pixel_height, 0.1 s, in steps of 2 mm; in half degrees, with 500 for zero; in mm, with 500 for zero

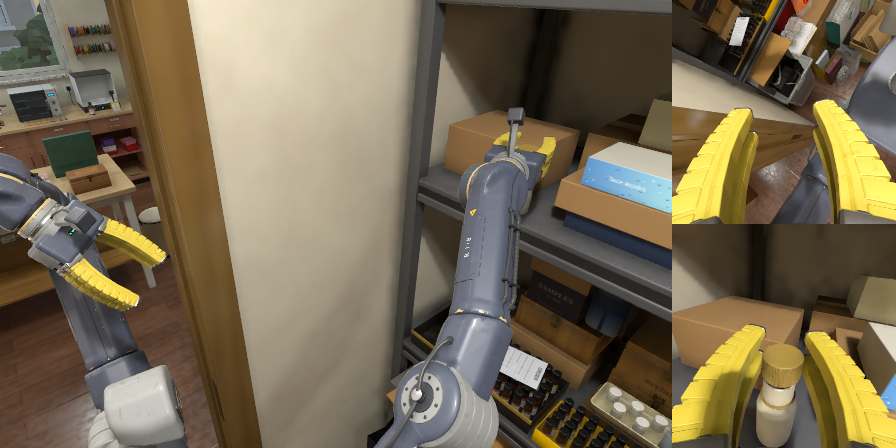R 385 303 808, 58 -2 82, 82 0 -58, 40. L -311 424 536, 67 74 9, -24 32 -91, 61. Camera 2038, -1 51 86, 100 1 0

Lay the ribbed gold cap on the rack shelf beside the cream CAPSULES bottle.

R529144868500500500495 L143281807500500500499
